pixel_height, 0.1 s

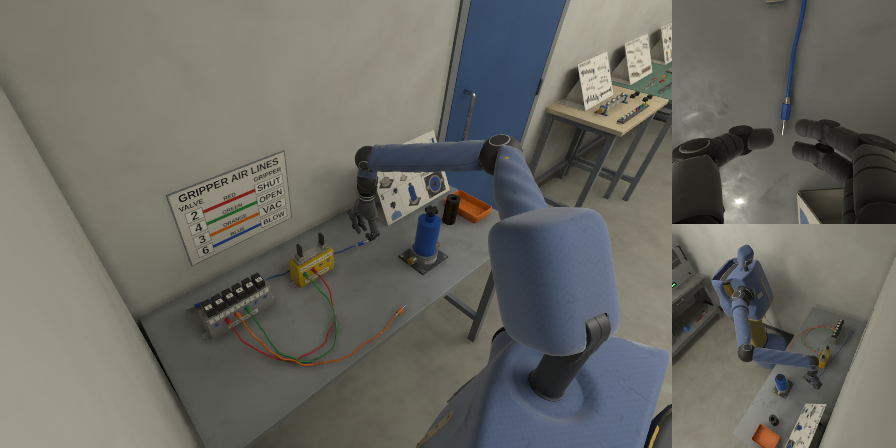R 103 1045 1184, 0 100 0, -52 0 86, 22, tips 0 -23 158, 15 22 160, -15 21 160. Base. Camera 1098, -1 64 77, 100 1 0

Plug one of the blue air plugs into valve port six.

R364234049500503500500i500500500m500500500 B500500500
